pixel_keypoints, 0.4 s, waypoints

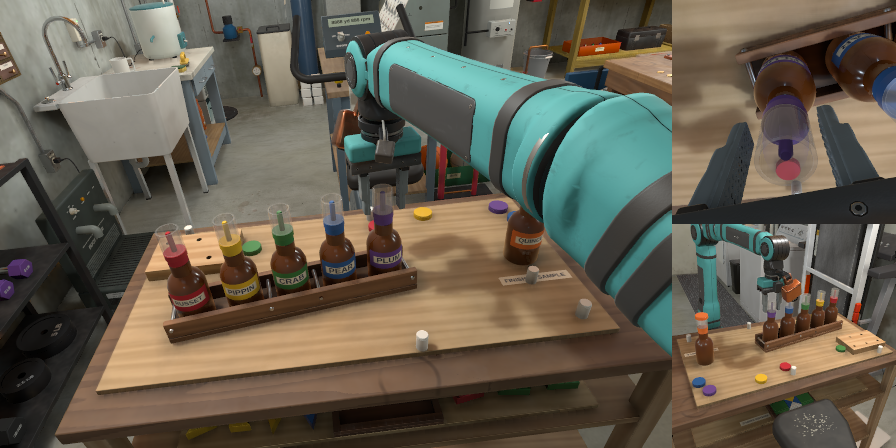R 80 -35 702, 8 82 56, -98 17 -11, 48. Camera 553, -8 -82 -56

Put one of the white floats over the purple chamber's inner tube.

R544346480565445482525455482
